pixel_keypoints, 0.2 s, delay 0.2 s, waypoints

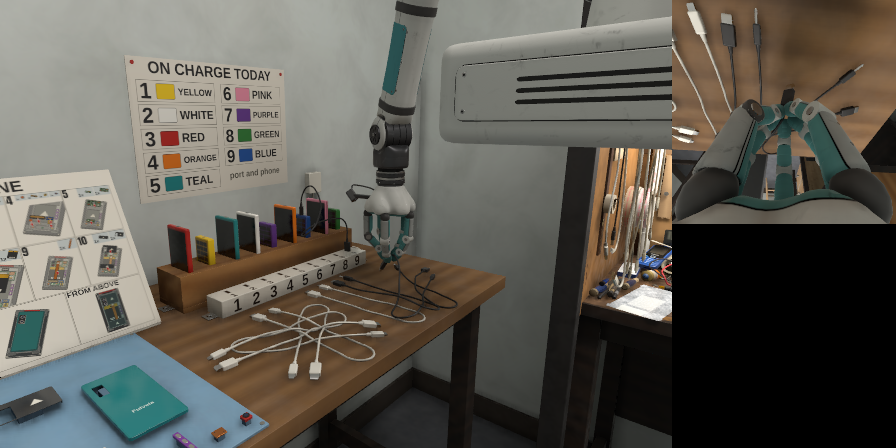R 115 63 964, 1 97 23, 100 -1 -2, 7, tips 0 -11 146, 12 -4 148, 8 10 147, -7 10 147, -12 -4 149. Base. Camera 354, -1 -97 -23

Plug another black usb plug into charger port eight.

R553460500547542500556542500t500500500i497501498m499500500r500498499l504502498 B500500500
